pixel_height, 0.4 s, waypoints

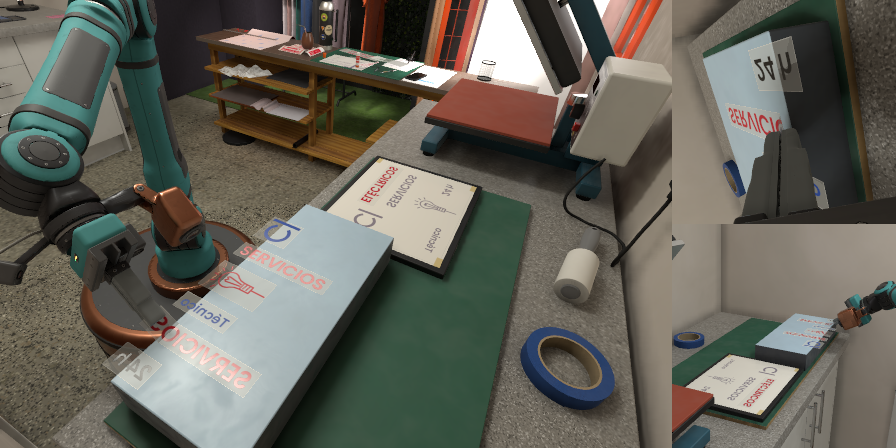R -209 382 280, 66 59 -47, -52 81 29, 0. Camera 474, 3 63 78, 100 -5 0

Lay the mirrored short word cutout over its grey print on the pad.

R162273197527500547500
